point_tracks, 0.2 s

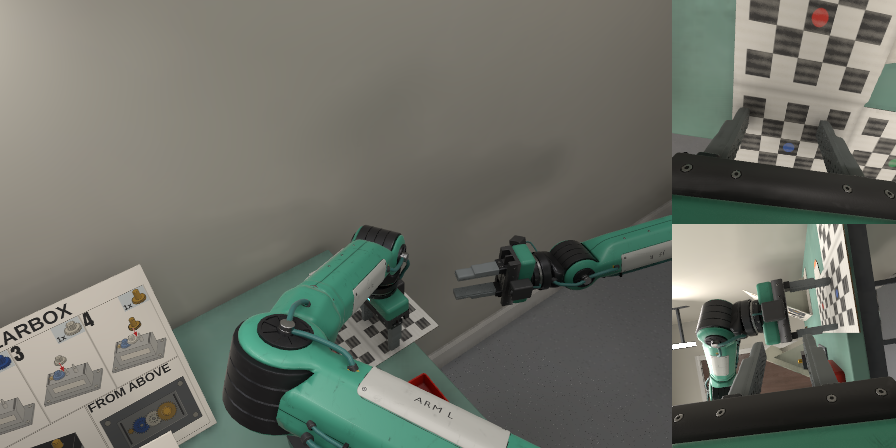R 225 108 1016, -98 16 -6, 7 73 68, 40. L 82 194 1056, 7 73 68, -55 -54 64, 72. Base. Camera 1681, -8 -73 -68
0: (525.3, 272.0, 1.024)
1: (462.1, 272.0, 0.996)
2: (459.5, 293.9, 1.036)
10: (377.9, 284.8, 0.974)
11: (364.8, 311.3, 1.085)
12: (394.4, 343.9, 1.026)
base: (0.000, 0.000, 0.000)

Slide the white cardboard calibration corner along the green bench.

0: (524.9, 273.6, 1.028)
1: (461.9, 273.6, 1.000)
2: (459.3, 295.4, 1.040)
10: (378.1, 281.5, 0.968)
11: (365.1, 308.5, 1.079)
12: (394.9, 341.1, 1.020)
